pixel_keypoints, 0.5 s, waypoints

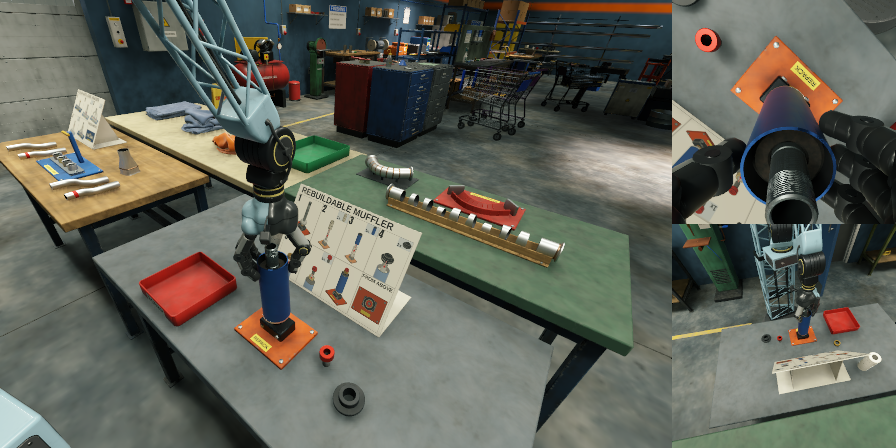R -142 92 710, -5 84 54, -100 -3 -5, 66, tips 0 -43 176, 30 37 177, 0 46 178, -30 36 178. Base. Camera 702, 4 -84 -54

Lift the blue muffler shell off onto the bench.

R434475477452545478421544479t500515497i500495499m500487498r500494499 B500500500
